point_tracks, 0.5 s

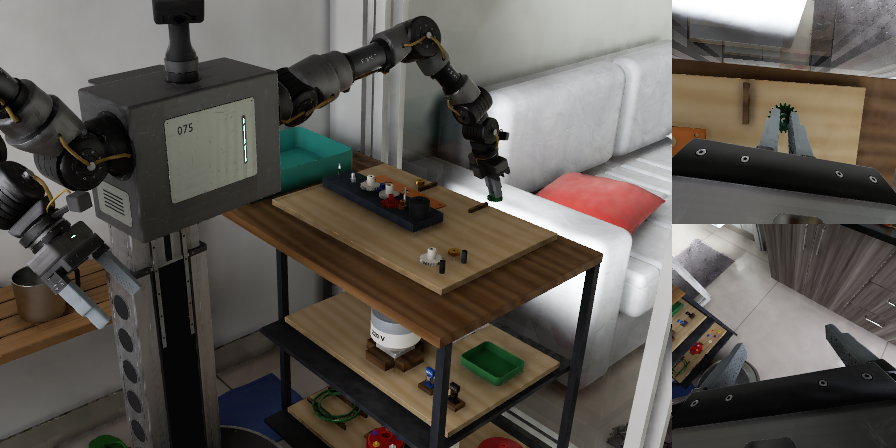R -313 110 1093, 68 72 15, -11 30 -95, 110. L 441 -89 2121, 31 76 57, 52 37 -77, 13. Base. Camera 943, 0 -90 -44
0: (53.8, 239.9, 1.075)
1: (132.0, 283.1, 1.154)
2: (97.3, 319.0, 1.031)
10: (485.9, 155.7, 2.052)
11: (498.4, 192.9, 2.108)
12: (490.3, 188.8, 2.134)
base: (0.000, 0.000, 0.000)

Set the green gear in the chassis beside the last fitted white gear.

0: (53.2, 239.7, 1.075)
1: (131.4, 282.9, 1.154)
2: (96.7, 318.8, 1.031)
10: (445.9, 137.1, 2.081)
11: (455.3, 172.1, 2.152)
12: (449.5, 170.3, 2.164)
